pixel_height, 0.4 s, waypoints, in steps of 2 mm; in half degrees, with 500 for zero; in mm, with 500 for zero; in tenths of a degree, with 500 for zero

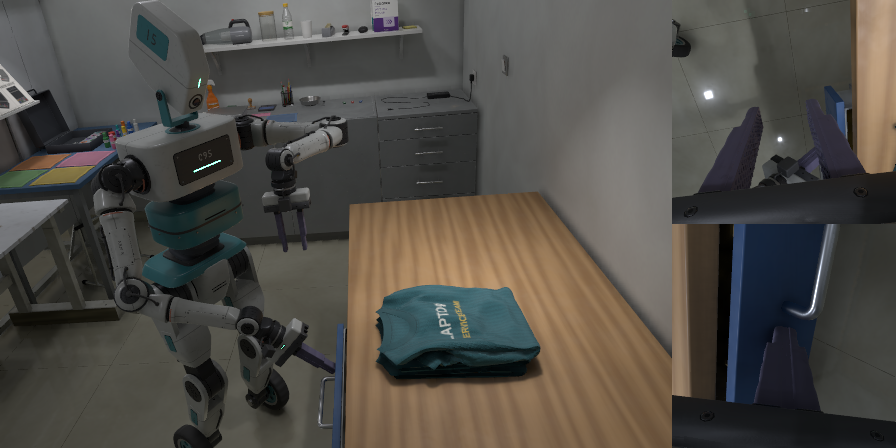R -100 969 1090, 76 65 -3, -65 76 3, 0. L -184 719 1329, 5 99 -10, 100 -5 -5, 46. Base. Camera 1697, -4 44 90, 100 9 0

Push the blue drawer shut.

R336367364499501500500 L294245489500500500500 B499500500
